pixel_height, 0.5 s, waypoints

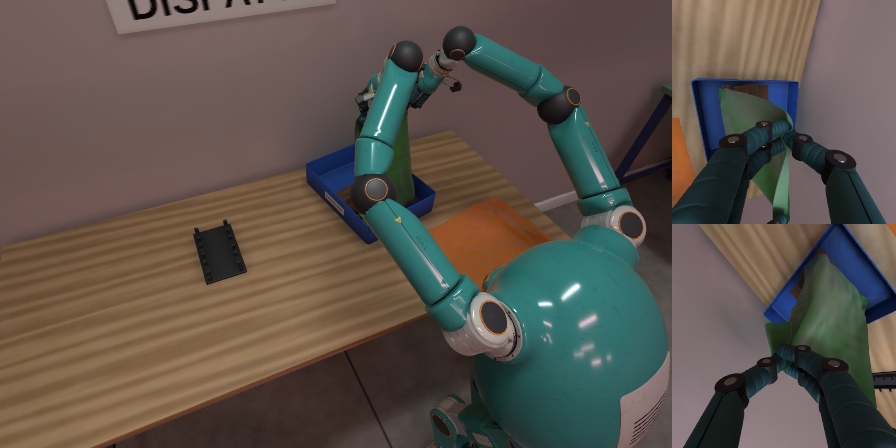R 213 586 1041, -29 85 44, -24 38 -89, 0, tips 0 -5 146, 12 0 145, -12 6 149. L 84 584 951, -29 85 43, -48 -52 71, 0, tips 0 6 145, 12 -2 146, -12 -3 147. Base. Camera 977, 1 72 69, 100 -1 0

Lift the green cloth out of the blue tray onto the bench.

R415075462517500511500t500512494i500495498m500486494 L367092463517500512500t500489495i500508496m500510496 B500500500
